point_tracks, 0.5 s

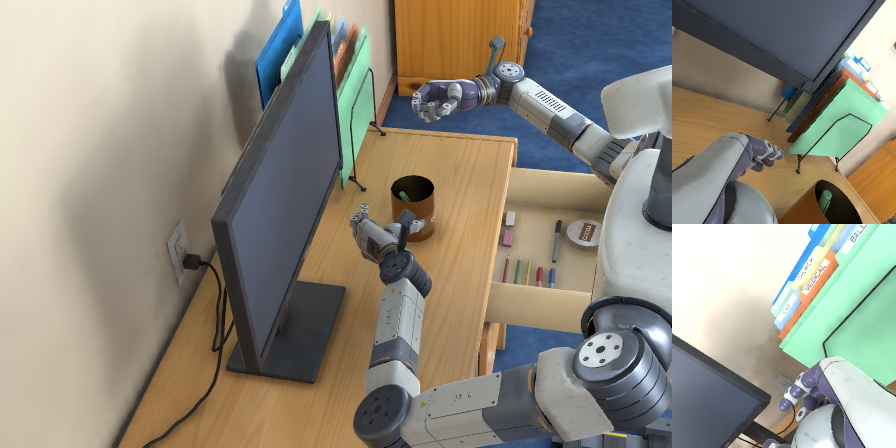R 186 -230 1801, -42 54 -73, -91 -22 35, 18, tips 15 23 124, 15 69 125, 6 44 74, -10 40 66, -21 39 60. L 108 -13 1735, 42 -36 83, 91 22 -36, 96, tips 15 12 123, 21 -106 124, 4 -106 126, -12 -107 121, -27 -103 103. Base. Camera 1429, -8 -75 -66
0: (446.9, 82.9, 1.889)
1: (436.4, 110.4, 1.795)
2: (418.4, 107.0, 1.808)
3: (0.015, 0.023, 0.124)
4: (0.015, 0.069, 0.125)
5: (0.006, 0.044, 0.074)
6: (-0.010, 0.040, 0.066)
7: (-0.021, 0.039, 0.060)
10: (366.7, 239.8, 1.635)
11: (419.1, 222.8, 1.714)
12: (363.5, 209.7, 1.756)
13: (0.015, 0.012, 0.123)
14: (0.021, -0.106, 0.124)
15: (0.004, -0.106, 0.126)
16: (-0.012, -0.107, 0.121)
17: (-0.027, -0.103, 0.103)
base: (0.000, 0.000, 0.000)

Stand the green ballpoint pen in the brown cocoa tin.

done
